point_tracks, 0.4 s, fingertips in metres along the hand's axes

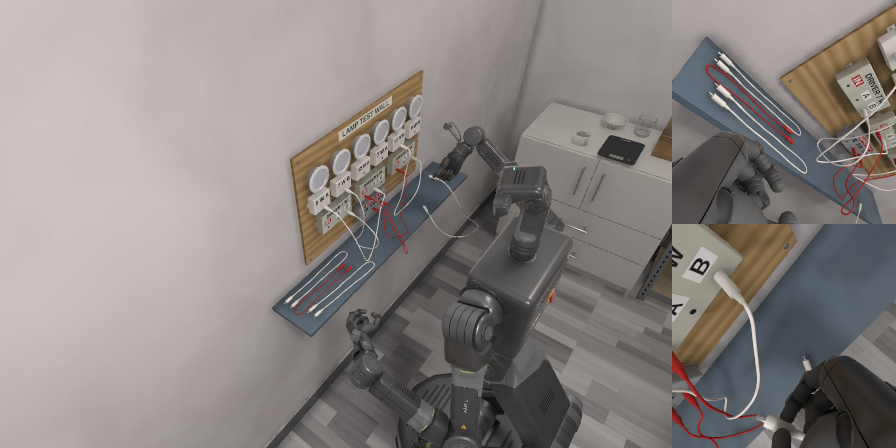R 377 -172 1760, -67 73 -12, 5 20 98, 0, tips 18 36 106, 19 56 108, 6 45 62, -10 44 56, -22 42 50. L 108 267 1384, 58 -53 62, 76 10 -64, 9, tips 18 -30 106, 17 -65 108, 6 -43 74, -10 -40 66, -21 -39 60. Base. Camera 2149, -5 -73 -68
0: (451.7, 156.5, 1.774)
1: (432.3, 177.9, 1.750)
2: (431.5, 179.4, 1.770)
3 thumb: (0.018, 0.036, 0.106)
4 index: (0.019, 0.056, 0.108)
5 middle: (0.006, 0.045, 0.062)
6 ring: (-0.010, 0.044, 0.056)
7 little: (-0.022, 0.042, 0.050)
10: (348.0, 337.1, 1.310)
11: (374.1, 311.3, 1.375)
12: (366.3, 309.2, 1.394)
13 thumb: (0.018, -0.030, 0.106)
14 index: (0.017, -0.065, 0.108)
15 middle: (0.006, -0.043, 0.074)
16 ring: (-0.010, -0.040, 0.066)
17 little: (-0.021, -0.039, 0.060)
base: (0.000, 0.000, 0.000)

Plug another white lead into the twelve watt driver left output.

0: (449.5, 149.9, 1.762)
1: (424.7, 166.0, 1.745)
2: (425.1, 169.0, 1.762)
3 thumb: (0.020, 0.048, 0.099)
4 index: (0.022, 0.044, 0.100)
5 middle: (0.006, 0.045, 0.063)
6 ring: (-0.010, 0.044, 0.055)
7 little: (-0.021, 0.041, 0.051)
10: (348.1, 337.2, 1.310)
11: (374.2, 311.4, 1.375)
12: (366.4, 309.3, 1.394)
13 thumb: (0.018, -0.029, 0.106)
14 index: (0.017, -0.065, 0.107)
